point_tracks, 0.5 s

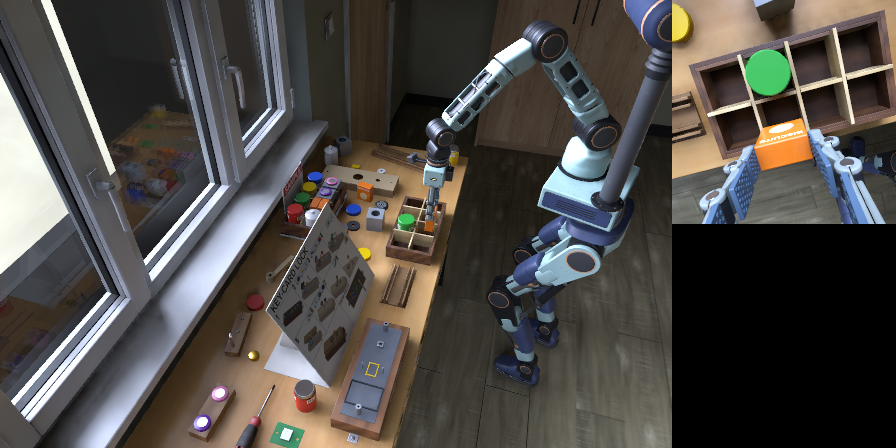R 307 -49 1649, 4 74 67, 32 -64 70, 55. Base. Camera 1214, -3 -75 -66
0: (434.5, 177.6, 1.569)
1: (428.9, 215.1, 1.623)
2: (433.4, 200.6, 1.675)
base: (0.000, 0.000, 0.000)

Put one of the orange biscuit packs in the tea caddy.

0: (433.1, 188.0, 1.601)
1: (427.7, 224.8, 1.652)
2: (432.1, 210.7, 1.705)
